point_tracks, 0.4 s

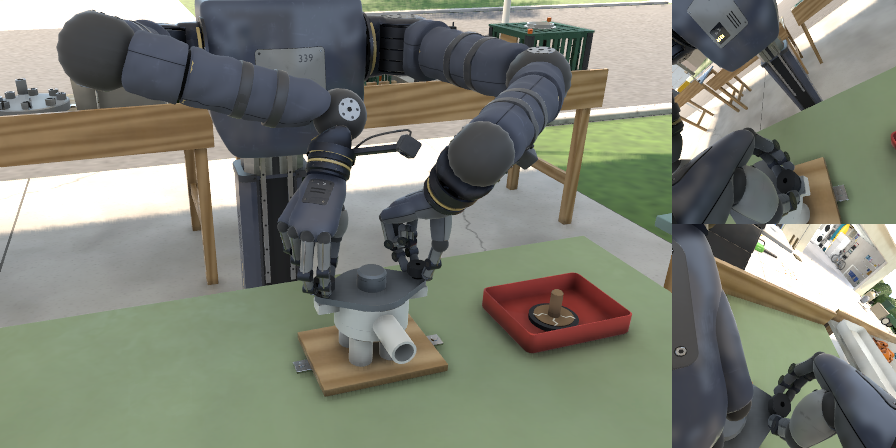R -16 74 845, -1 91 42, -32 39 -86, 21, tips 15 28 124, 24 64 125, 6 64 125, -10 43 56, -22 42 51. L 114 57 883, -1 90 43, 57 35 -74, 21, tips 15 -28 124, 24 -64 126, 6 -65 125, -10 -43 56, -22 -42 50. Base. Camera 558, 0 -91 -42
0: (323.0, 195.2, 0.795)
1: (328.3, 271.9, 0.863)
2: (317.9, 286.4, 0.827)
3: (0.015, 0.028, 0.124)
4: (0.024, 0.064, 0.125)
5: (0.006, 0.064, 0.125)
6: (-0.010, 0.043, 0.056)
7: (-0.022, 0.042, 0.051)
10: (422.9, 183.6, 0.832)
11: (427.4, 270.1, 0.868)
12: (407.4, 258.2, 0.898)
13: (0.015, -0.028, 0.124)
14: (0.024, -0.064, 0.126)
15: (0.006, -0.065, 0.125)
16: (-0.010, -0.043, 0.056)
17: (-0.022, -0.042, 0.050)
base: (0.000, 0.000, 0.000)

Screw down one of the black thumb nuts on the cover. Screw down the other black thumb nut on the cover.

0: (323.1, 195.4, 0.793)
1: (321.3, 270.0, 0.866)
2: (325.7, 288.8, 0.821)
3: (0.014, 0.022, 0.124)
4: (0.025, 0.069, 0.125)
5: (0.006, 0.069, 0.125)
7: (-0.021, 0.041, 0.051)
10: (421.9, 183.3, 0.833)
11: (434.3, 268.1, 0.873)
12: (400.7, 260.0, 0.895)
13: (0.016, -0.022, 0.124)
14: (0.024, -0.069, 0.126)
15: (0.006, -0.069, 0.125)
16: (-0.010, -0.044, 0.055)
17: (-0.021, -0.042, 0.050)
